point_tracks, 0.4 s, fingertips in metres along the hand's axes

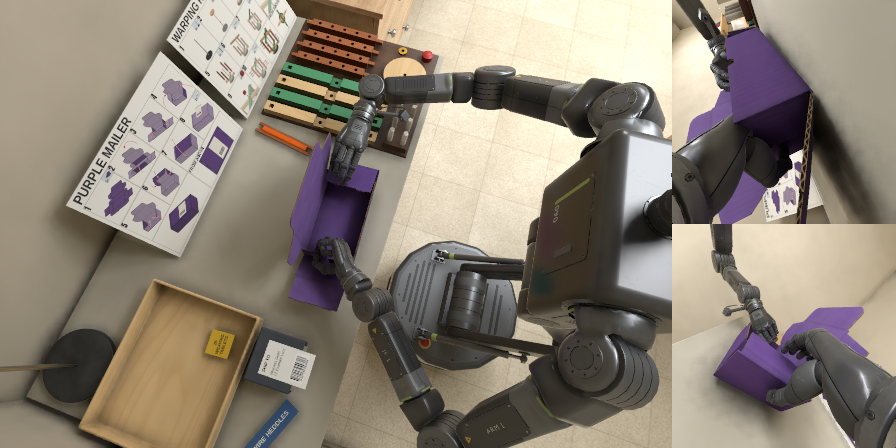R 32 -137 1013, -29 82 50, -20 46 -87, 69, tips 15 8 126, 21 89 127, 4 96 125, -12 94 122, -27 92 108. L -60 71 982, -89 -9 45, -25 92 -30, 0, tips 17 -38 105, 19 -51 108, 7 -45 63, -10 -43 56, -22 -42 51. Base. Camera 999, 0 -31 -95
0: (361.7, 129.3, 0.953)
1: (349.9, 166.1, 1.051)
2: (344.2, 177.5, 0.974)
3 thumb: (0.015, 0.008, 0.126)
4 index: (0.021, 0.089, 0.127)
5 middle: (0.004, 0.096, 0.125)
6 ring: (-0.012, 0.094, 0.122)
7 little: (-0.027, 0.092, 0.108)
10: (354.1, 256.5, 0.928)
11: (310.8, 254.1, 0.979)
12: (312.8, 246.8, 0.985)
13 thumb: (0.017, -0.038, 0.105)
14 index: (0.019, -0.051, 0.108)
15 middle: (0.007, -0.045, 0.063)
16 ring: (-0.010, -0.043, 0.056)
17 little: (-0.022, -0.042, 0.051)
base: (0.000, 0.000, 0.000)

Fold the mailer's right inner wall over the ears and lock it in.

0: (363.8, 133.7, 0.944)
1: (348.4, 169.7, 1.035)
2: (344.2, 178.6, 0.984)
3 thumb: (0.016, 0.027, 0.123)
4 index: (0.021, 0.077, 0.126)
5 middle: (0.004, 0.085, 0.125)
6 ring: (-0.012, 0.084, 0.122)
7 little: (-0.027, 0.086, 0.109)
10: (354.1, 257.9, 0.940)
11: (310.8, 255.3, 0.988)
12: (312.9, 248.0, 0.994)
13 thumb: (0.020, -0.057, 0.092)
14 index: (0.024, -0.033, 0.093)
17 little: (-0.022, -0.042, 0.050)
